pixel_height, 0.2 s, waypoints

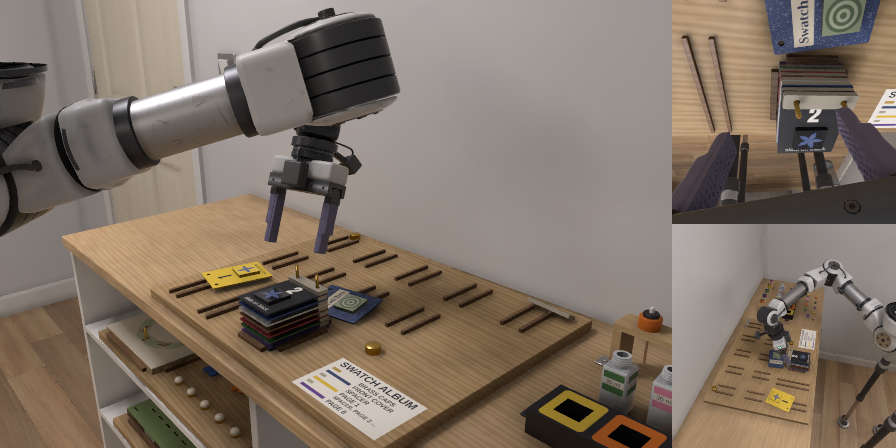R -68 315 865, -22 93 -31, 83 1 -56, 83. Base. Camera 448, -1 32 95, 100 2 0

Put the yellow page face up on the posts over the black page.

R279239115514457494467 B500500500
